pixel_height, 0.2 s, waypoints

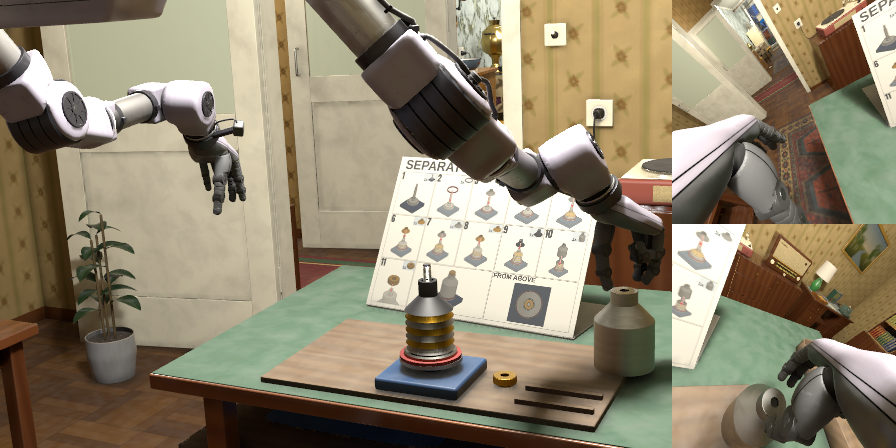R 401 427 1392, 0 100 0, 90 0 44, 48, tips 15 15 124, 23 78 126, 5 78 125, -11 40 66, -27 38 60. L -224 352 1776, 0 100 0, -21 0 -98, 96, tips 15 12 123, 26 -105 124, 5 -106 125, -16 -106 122, -40 -102 103. Base. Camera 575, -1 22 97, 100 6 0

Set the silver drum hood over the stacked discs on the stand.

R623281142500500500499t500501500i500501500m500500500r500500500l500500500 L227201223 B500500500
